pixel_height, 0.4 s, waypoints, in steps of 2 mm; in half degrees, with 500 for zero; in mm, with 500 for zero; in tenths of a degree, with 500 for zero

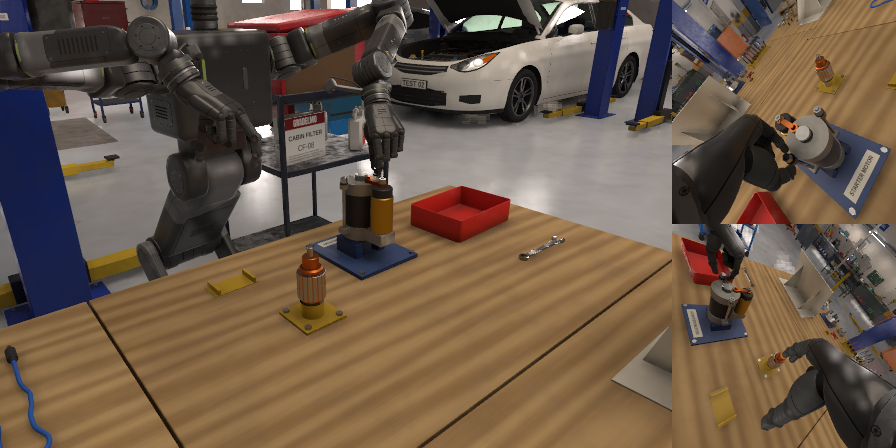R -199 231 871, 0 100 0, 97 0 -23, 93, tips 15 -7 124, 23 101 125, 6 101 126, -10 40 66, -21 39 60. L 86 315 1074, 0 100 1, -20 -1 98, 10, tips 15 -29 124, 16 -65 126, 6 -43 70, -10 -41 64, -22 -40 58. Base. Camera 1312, -1 39 92, 100 2 0

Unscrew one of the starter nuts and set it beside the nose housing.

R226155541500500500499t500500499i500500500m500500500r500500501l500500501 L376166499499554500499t500500500i500500500m500500503r500501502l501500501 B500500500
